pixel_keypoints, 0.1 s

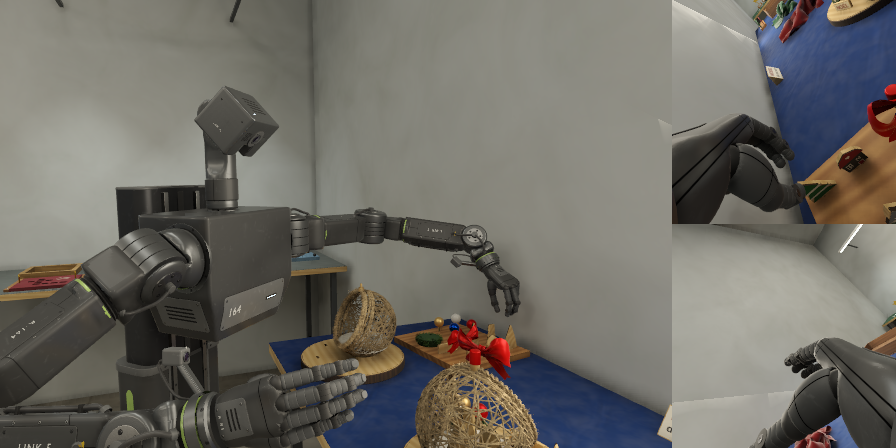R -7 155 485, 86 -15 48, 42 -32 -85, 81, tips 13 -10 103, 18 89 104, 3 90 105, -11 90 102, -24 88 86. L 435 224 1221, 12 99 11, -46 -5 89, 25, tips 13 -20 105, 20 -58 106, 5 -59 105, -9 -34 56, -18 -32 50. Base. Camera 473, -2 -99 -10

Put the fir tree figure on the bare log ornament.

R378782500474725500514717500 L664569500662635497674639503t500498500i500503500m500501500r500500500l500500500
